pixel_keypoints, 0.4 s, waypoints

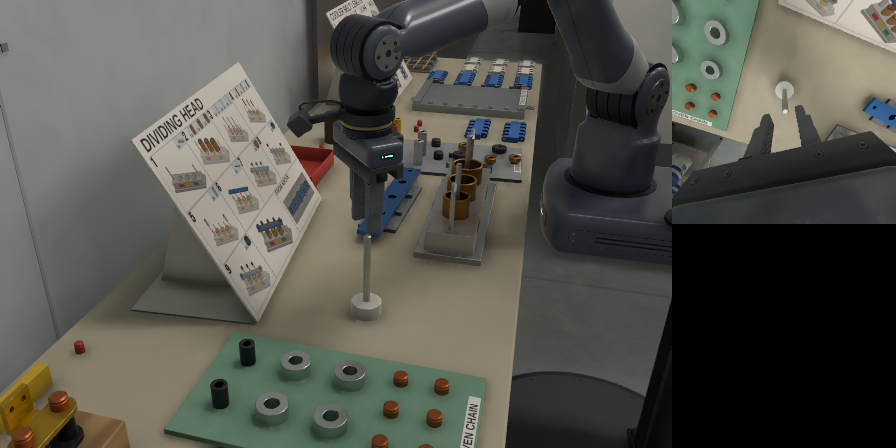R 41 -9 884, 2 89 46, -40 -42 82, 32. Base. Camera 551, -1 -89 -46

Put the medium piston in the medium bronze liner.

R530414528
